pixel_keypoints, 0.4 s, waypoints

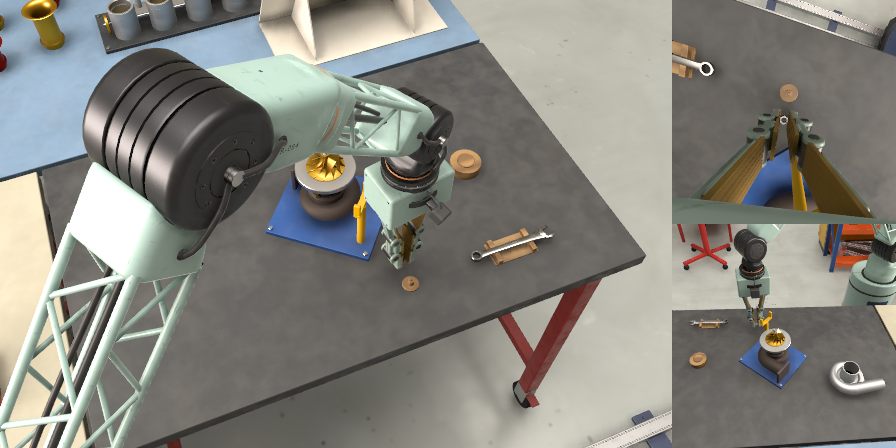R 119 52 1263, 2 57 82, -86 43 -27, 11. Base. Camera 1123, -2 -57 -82

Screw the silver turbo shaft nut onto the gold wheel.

R547373409546438417541450415 B500500500
